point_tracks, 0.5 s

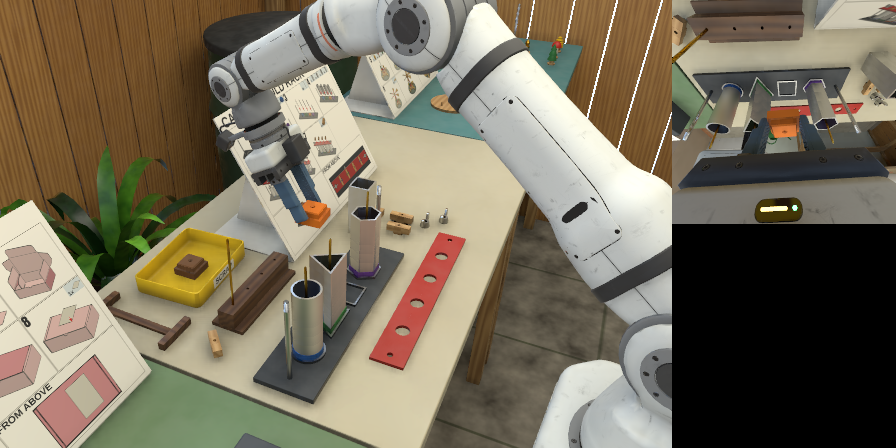R -48 -28 961, 43 84 34, 37 -51 78, 43. Base. Camera 686, 1 -84 -55
0: (270.3, 139.4, 0.920)
1: (296.9, 215.1, 0.937)
2: (312.9, 196.2, 0.986)
base: (0.000, 0.000, 0.000)

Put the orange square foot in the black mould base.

0: (279.8, 193.6, 0.989)
1: (304.6, 262.3, 1.007)
2: (318.4, 245.9, 1.047)
